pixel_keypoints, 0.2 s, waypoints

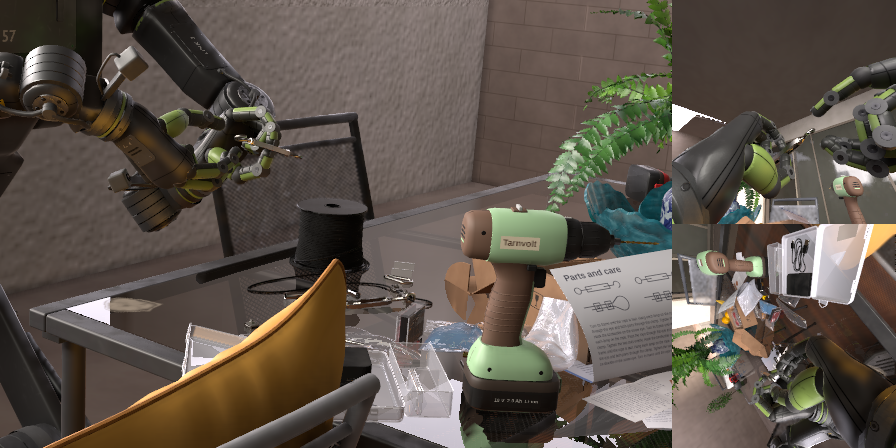R -138 -100 1347, 63 -21 75, 35 94 -2, 24, tips 15 27 124, 24 66 125, 6 66 125, -10 40 66, -21 39 59. L -71 -96 1402, 83 19 -53, -23 97 -1, 0, tips 18 -36 106, 20 -53 108, 6 -45 62, -10 -43 56, -22 -41 51. Camera 481, 7 -97 -24

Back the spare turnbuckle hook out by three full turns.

R318385490372351503397393494t500500500i500501500m500500500r500500500l500500500 L370364500441399500446370500t501489494i502511493m500500500r500500500l501500500
